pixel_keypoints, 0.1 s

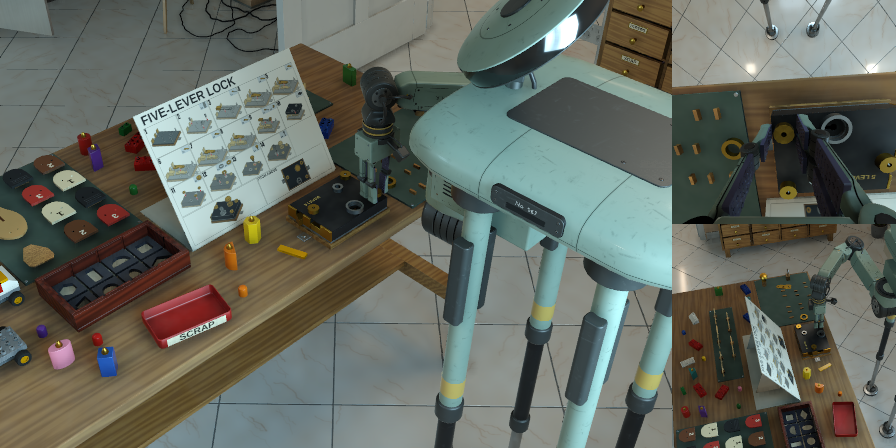R 87 -77 1848, 1 78 63, -76 41 -51, 31. Base. Camera 1960, 0 -78 -63

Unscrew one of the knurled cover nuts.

R540376500550444495527447505 B500500500
